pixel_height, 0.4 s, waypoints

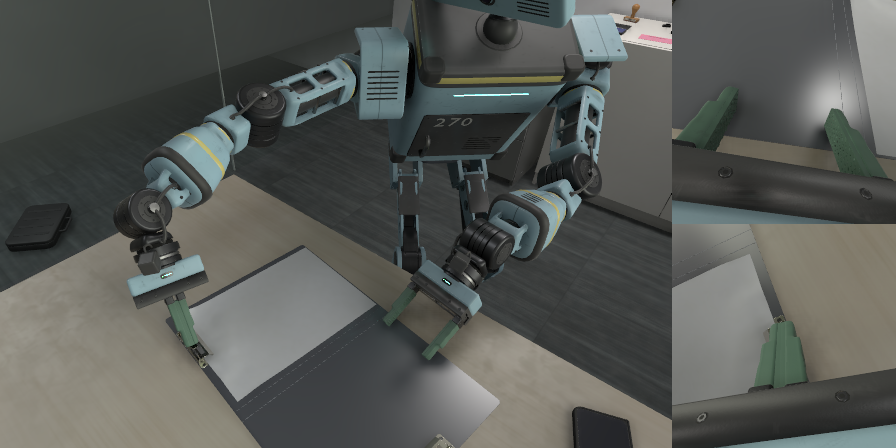R -230 598 463, 34 77 -54, -85 0 -52, 0. L 126 629 494, -67 50 -55, -64 0 77, 80. Camera 645, 0 62 78, 100 0 0

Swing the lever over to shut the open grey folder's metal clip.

R192346030 L408336011501500499500
